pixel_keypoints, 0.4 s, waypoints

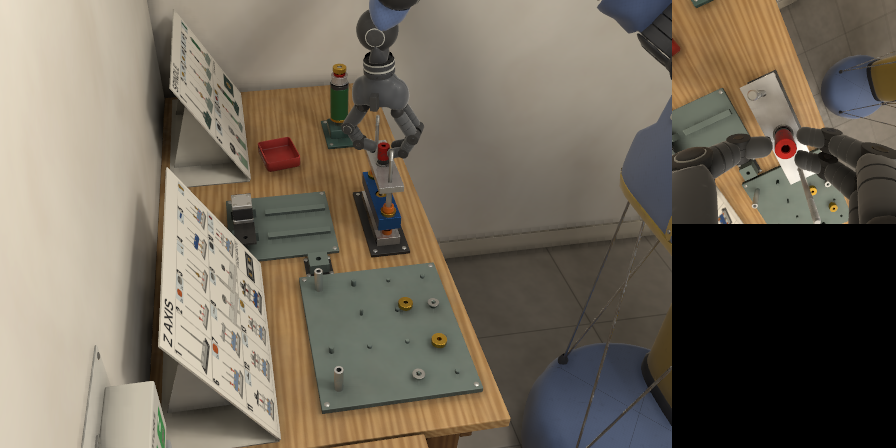R 97 -149 1420, 8 77 63, 94 14 -30, 26, tips 0 -25 158, 15 24 160, -15 24 160. Base. Camera 976, 0 -77 -64

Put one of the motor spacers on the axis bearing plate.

R532283472526363473545366474t500503500i500498499m500498499 B500500500
